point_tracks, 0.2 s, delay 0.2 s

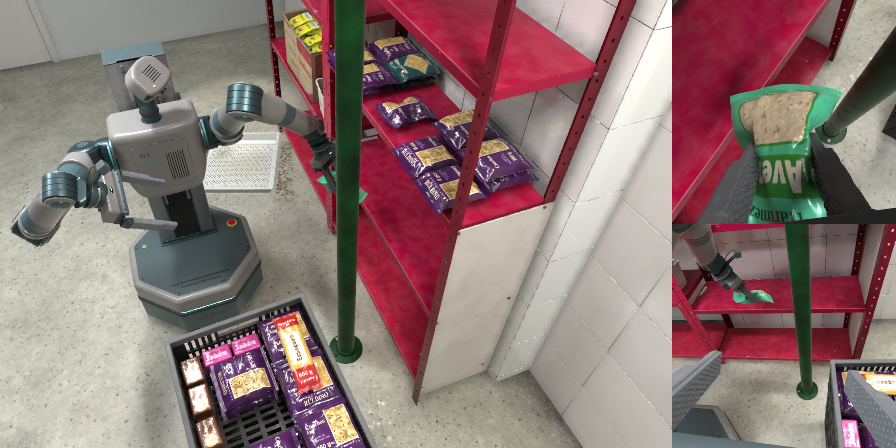R -444 -52 1373, 68 10 73, 37 81 -45, 128. L 20 -130 1938, 39 77 50, -47 64 -61, 48. Camera 1499, -1 -69 -73
0: (119.0, 196.9, 1.286)
1: (158.0, 180.9, 1.407)
2: (170.6, 226.2, 1.340)
10: (327.3, 160.5, 1.877)
11: (336.2, 193.2, 1.917)
12: (344.7, 182.1, 1.958)

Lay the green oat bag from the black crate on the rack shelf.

0: (119.1, 196.8, 1.286)
1: (158.0, 180.9, 1.407)
2: (170.7, 226.1, 1.340)
10: (338.3, 159.2, 1.927)
11: (353.4, 187.7, 1.972)
12: (355.6, 175.9, 2.018)
